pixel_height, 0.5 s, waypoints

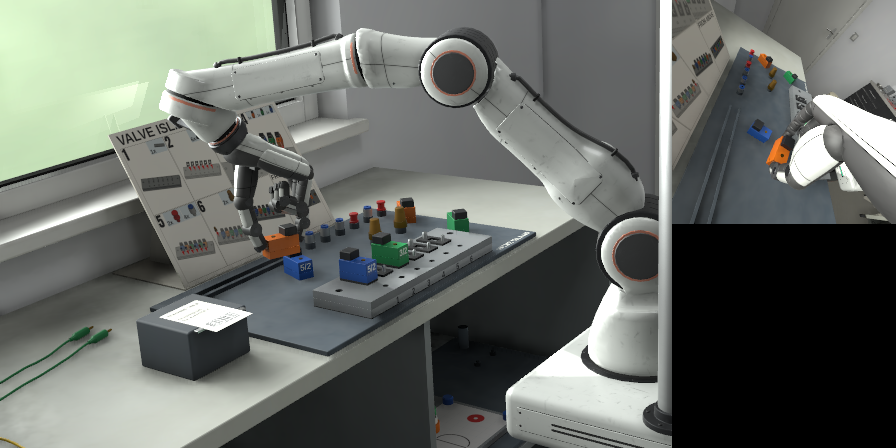R -138 552 1769, 0 100 0, 86 0 51, 30, tips 21 33 176, 20 103 177, 9 64 89, -15 60 80, -31 59 72. Base. Camera 656, -2 29 96, 100 8 0

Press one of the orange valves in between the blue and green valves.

R305215138501427500485t503539488i506461488m500499500r500500500l501500500 B500500500
